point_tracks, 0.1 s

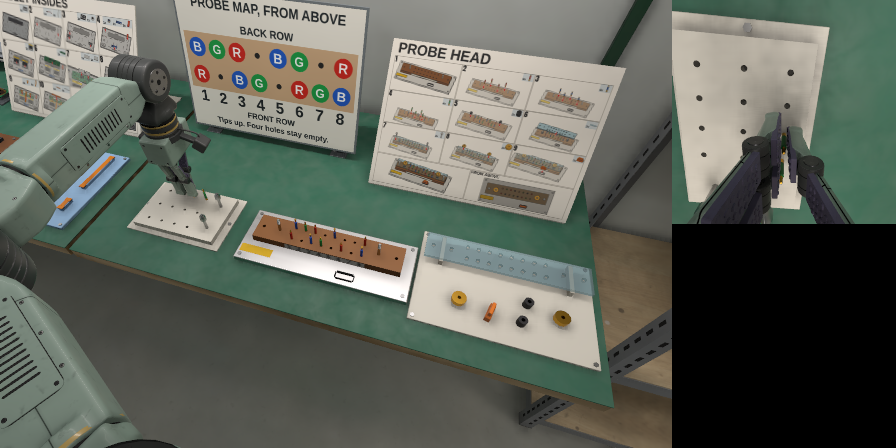R -316 -80 811, 1 63 77, 21 -76 62, 5. Base. Camera 621, -1 -63 -77
0: (166.5, 139.8, 0.718)
1: (183.6, 189.2, 0.803)
2: (188.8, 181.2, 0.818)
base: (0.000, 0.000, 0.000)

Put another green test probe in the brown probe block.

0: (166.4, 139.8, 0.718)
1: (184.1, 188.5, 0.804)
2: (188.4, 181.9, 0.817)
